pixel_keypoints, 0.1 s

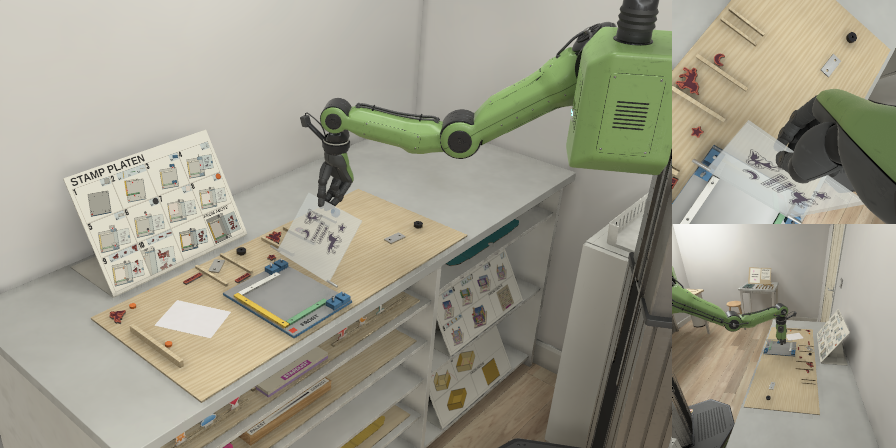R -36 -51 1881, -42 91 1, 53 24 81, 0, tips 16 52 120, 23 65 124, 7 65 124, -10 43 56. Base. Camera 1067, 2 -87 -49

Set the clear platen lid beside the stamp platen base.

R505400499482465499486468499t504529480i497480492m499480490r500500500 B500500500
